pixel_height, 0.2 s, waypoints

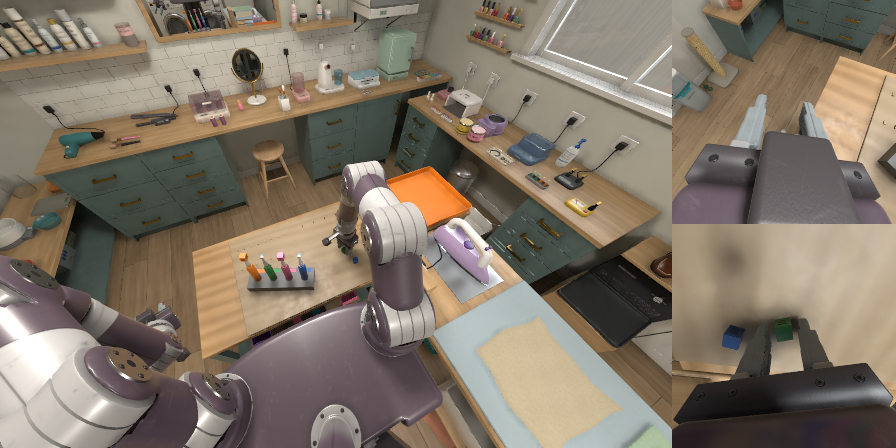R 38 830 472, 0 100 0, -69 -1 72, 36. L -509 650 158, -68 57 47, 67 22 71, 44. Base. Camera 866, 0 81 59, 100 0 0

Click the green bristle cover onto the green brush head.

R344249024 B500500500
